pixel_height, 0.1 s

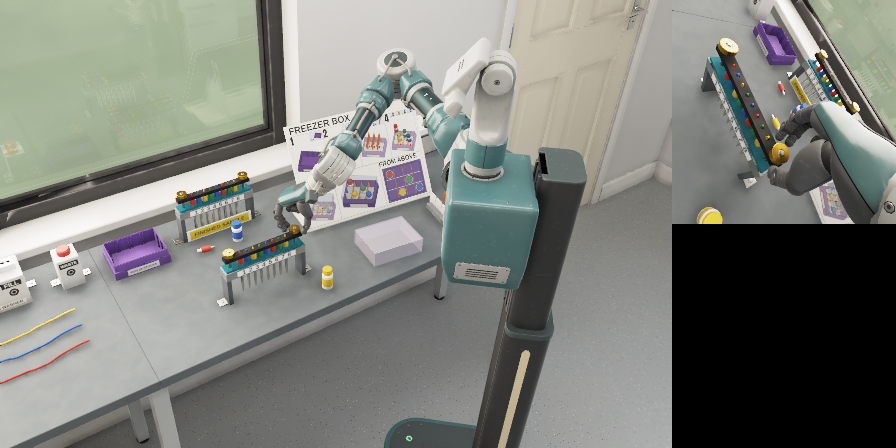R -96 1011 1316, 1 100 0, -93 1 36, 34, tips 15 22 124, 24 71 126, 6 71 125, -10 40 66, -21 39 60. Base. Camera 1163, 0 61 80, 100 -1 0

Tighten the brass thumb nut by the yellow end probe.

R293226152500500500498t500503500i500496500m500497500r500500500l500500500 B500500500
